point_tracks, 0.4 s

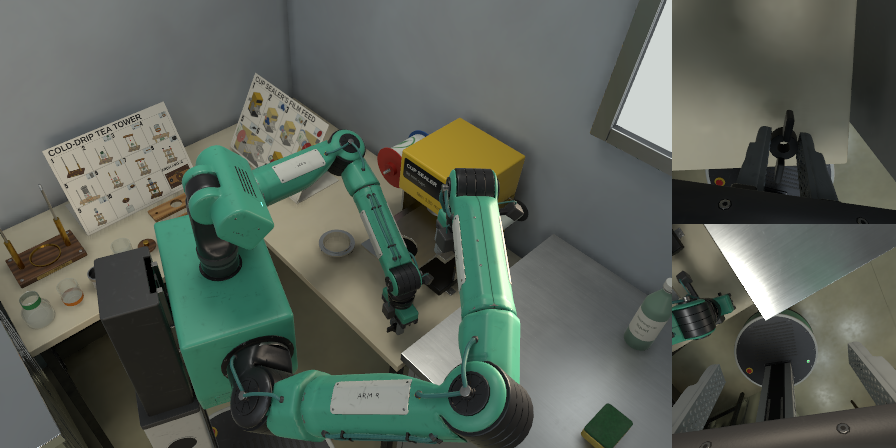R 231 87 1143, 0 70 71, 35 67 -66, 110. L 167 279 1611, 0 68 73, 44 66 -61, 23. Base. Camera 2152, 0 -70 -71
0: (462.9, 224.6, 1.057)
1: (438.1, 244.6, 1.186)
2: (470.2, 292.6, 1.100)
10: (399.6, 299.1, 1.523)
11: (400.0, 330.9, 1.597)
12: (392.1, 318.9, 1.624)
base: (0.000, 0.000, 0.000)

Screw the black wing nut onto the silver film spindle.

0: (462.9, 224.5, 1.057)
1: (438.1, 244.5, 1.186)
2: (470.1, 292.5, 1.100)
10: (400.0, 297.2, 1.517)
11: (398.2, 326.1, 1.598)
12: (394.2, 320.1, 1.611)
